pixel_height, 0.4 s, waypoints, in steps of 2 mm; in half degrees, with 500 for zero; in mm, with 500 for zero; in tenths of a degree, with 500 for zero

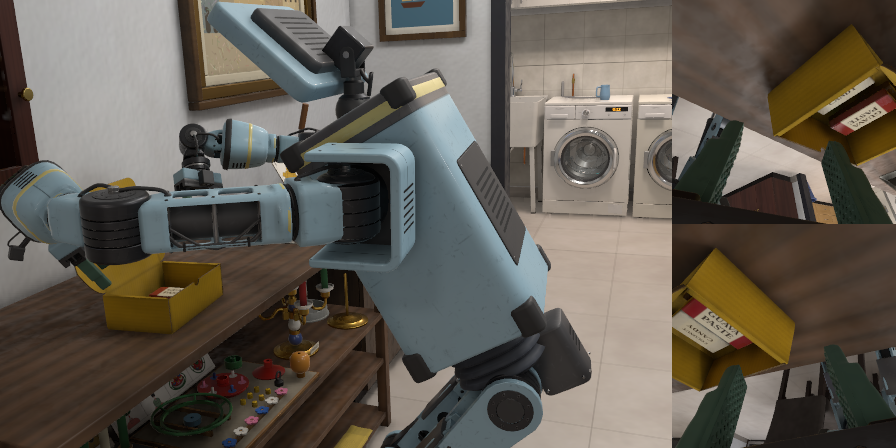R -341 388 1631, 13 85 -51, 70 29 66, 59. L -459 387 1250, 40 83 38, -28 -28 92, 59. Base. Camera 1344, -1 25 97, 100 5 0

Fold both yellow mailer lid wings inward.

R197214485446546475503 L098260487530445445500 B500500500
